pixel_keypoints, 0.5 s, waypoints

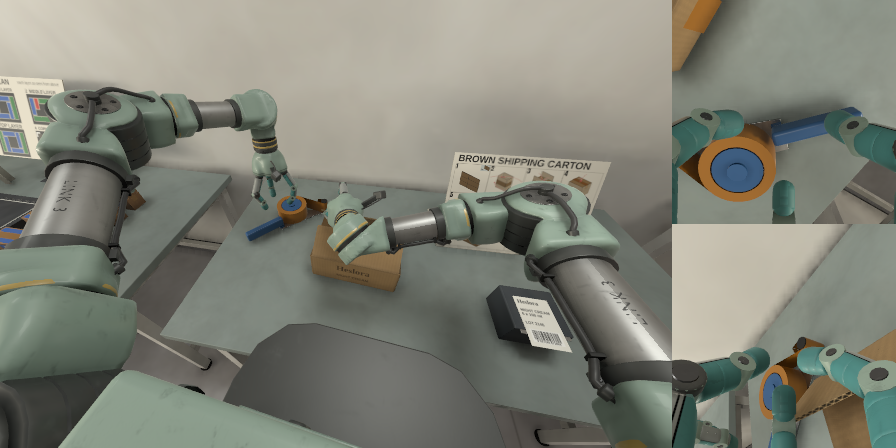R 16 -66 625, -7 -40 91, 3 92 40, 24, tips 0 -20 147, 17 10 146, -17 10 147. L -179 -74 667, 0 78 62, -58 50 -64, 64, tips 0 40 147, 35 -20 147, -34 -20 147. Base. Head 14 45. Camera 592, 0 -70 -71

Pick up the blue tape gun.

R509487500505454502505472497t500500500i500500500m500500500 L423414538427481527432455548t500500500i500500500m499500500 B500500500
